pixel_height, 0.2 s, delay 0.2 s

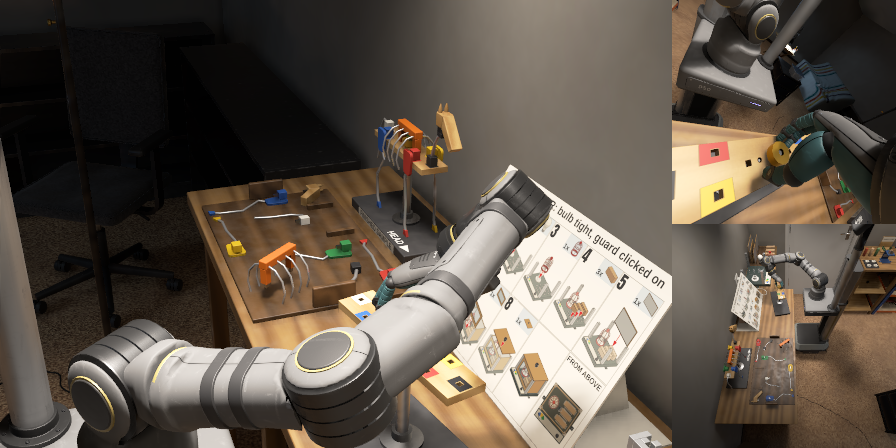R 90 557 838, -5 100 0, -93 -4 36, 36, tips 13 15 105, 21 64 106, 5 64 106. Base. Camera 761, 0 44 90, 100 0 0

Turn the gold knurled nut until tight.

R407328204500500500496t500503500i499496500m500497500 B500500500
